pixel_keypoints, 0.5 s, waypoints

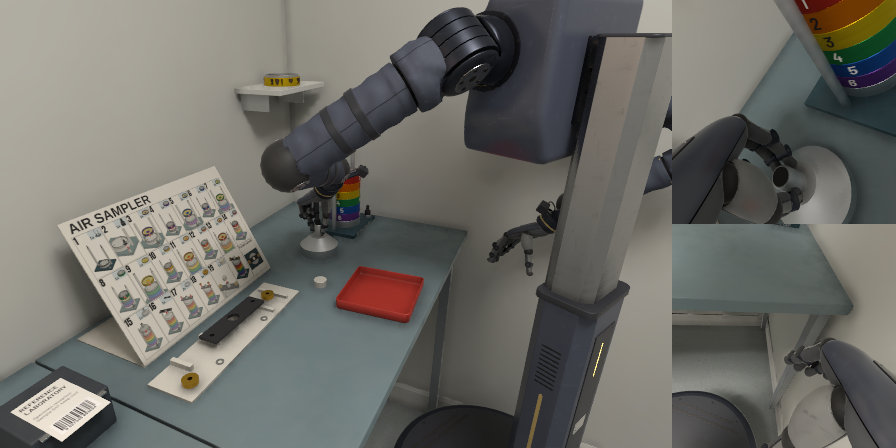R 480 112 1210, -25 96 11, -59 -24 77, 96, tips 15 -12 123, 21 106 124, 4 106 125, -13 107 122, -28 104 102. L -48 9 1236, 1 92 39, 57 32 -76, 18, tips 15 -29 124, 24 -62 125, 6 -62 125, -10 -40 59, -21 -39 54. Camera 572, -1 -92 -40

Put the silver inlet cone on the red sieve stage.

Rt500500500i500500500m500500500r500500500 L482403481485467487480464478t501487497i499506498m500506498r499498497l500499498
